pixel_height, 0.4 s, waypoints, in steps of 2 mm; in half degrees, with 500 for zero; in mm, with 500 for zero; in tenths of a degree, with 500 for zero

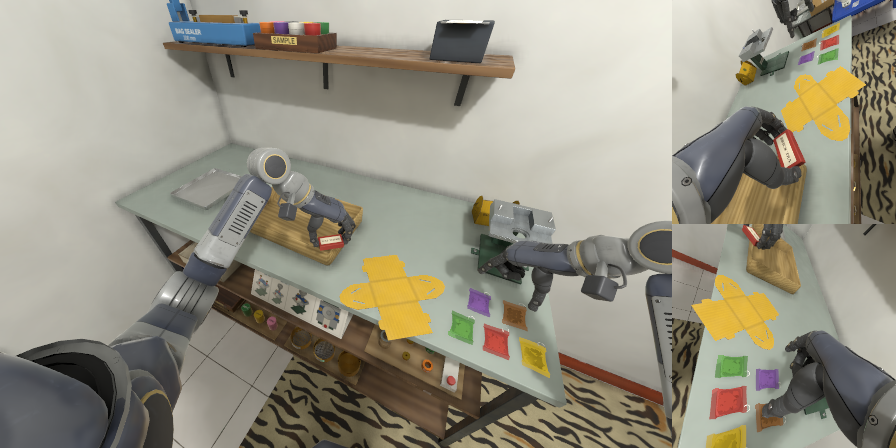R 356 436 299, 0 100 0, -56 0 83, 64, tips 15 -5 125, 16 101 125, 5 46 92, -11 45 94, -22 48 97. L -15 435 432, 0 100 0, -98 0 -18, 56, tips 16 -13 125, 21 -83 125, 4 -84 125, -12 -79 122, -28 -80 109. Base. Camera 1371, 0 66 75, 100 0 0

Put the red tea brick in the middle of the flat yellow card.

R507285467500500500507t500493499i500503499m501497483r501495473l502489466 L329239468500500500485t501489499i501507500m500504500r500500500l500499500 B500500500
